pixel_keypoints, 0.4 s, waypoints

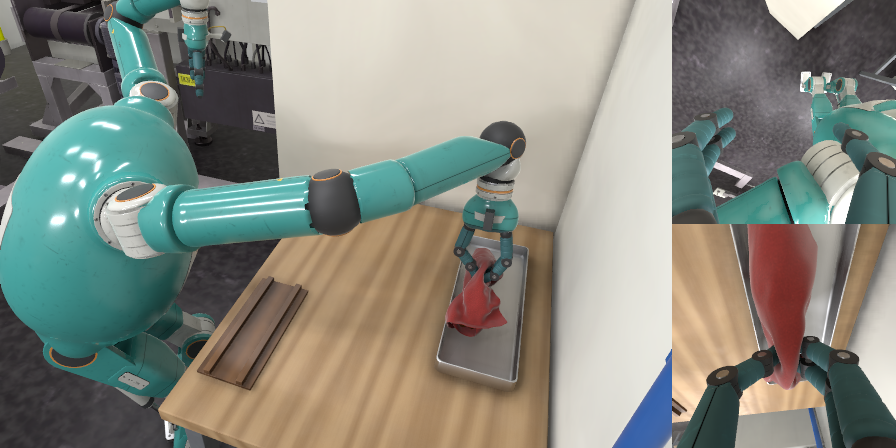R 258 88 892, -3 92 38, 94 16 -31, 0, tips 0 -8 144, 12 7 145, -12 6 144. L -348 -359 1270, -10 81 57, 25 58 -78, 106, tips 0 62 145, 12 -61 146, -12 -61 146. Base. Camera 1583, 1 -80 -60

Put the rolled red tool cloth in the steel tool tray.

R653489511637580510648584510t500518490i500486493m500487493 L360215500364303498362274502t500501500i500501500m500500500 B500500500
